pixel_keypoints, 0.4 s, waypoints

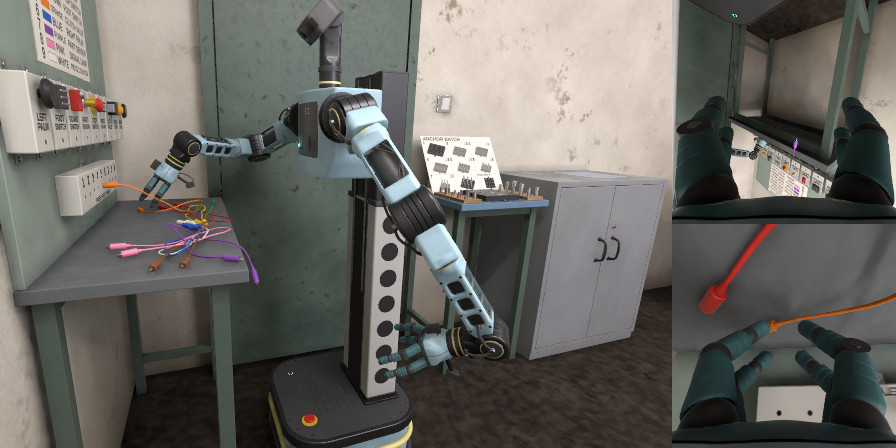R -610 -81 1254, -58 82 3, 27 22 -94, 27, tips 19 -22 132, 19 22 131, -19 20 130, -19 -21 131. L 139 295 901, -84 26 48, -39 33 -86, 112, tips 19 66 131, 19 -66 131, -19 -66 131, -19 66 131. Base. Camera 1101, 2 -97 -24

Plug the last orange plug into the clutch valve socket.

R329407489313452493310454500t500500500i500499500m500501500r500499500 L607677500t500500500r500500500 B500500500
